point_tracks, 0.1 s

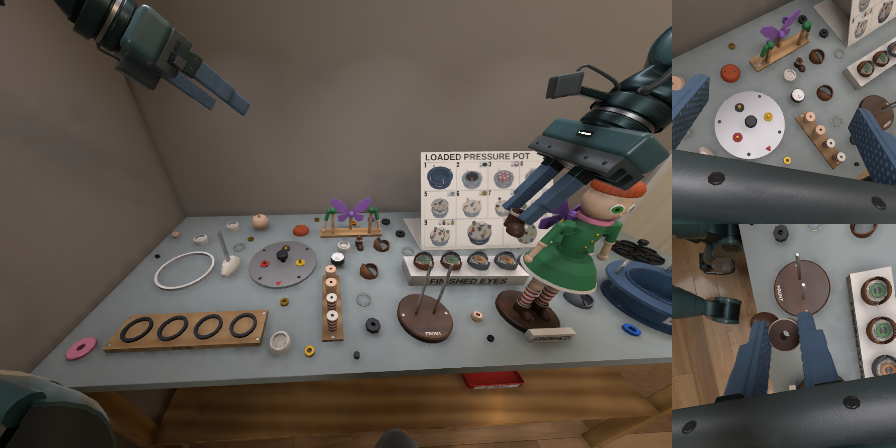R 273 -21 329, -47 75 46, -5 -55 84, 22. L -183 -195 358, 52 26 82, 73 37 -58, 110. Base. Camera 1200, 0 -84 -54
0: (605.9, 132.0, 0.273)
1: (532.5, 216.1, 0.311)
2: (511.1, 201.8, 0.346)
10: (124.1, 28.1, 0.260)
11: (240.1, 103.5, 0.320)
12: (204.5, 99.2, 0.396)
base: (0.000, 0.000, 0.000)

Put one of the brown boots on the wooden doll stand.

0: (571.2, 146.4, 0.302)
1: (509.3, 221.5, 0.342)
2: (498.5, 214.8, 0.359)
10: (124.3, 28.3, 0.260)
11: (240.2, 103.6, 0.321)
12: (204.6, 99.3, 0.396)
